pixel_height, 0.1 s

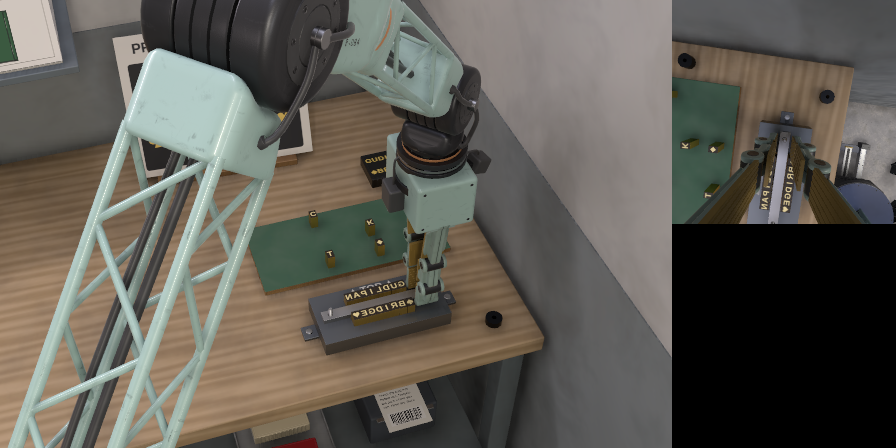R 110 1023 917, 0 100 0, 30 0 -95, 23. Base. Camera 1077, -1 70 71, 100 1 0

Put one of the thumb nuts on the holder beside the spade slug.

R434276070501487499512 B500500500
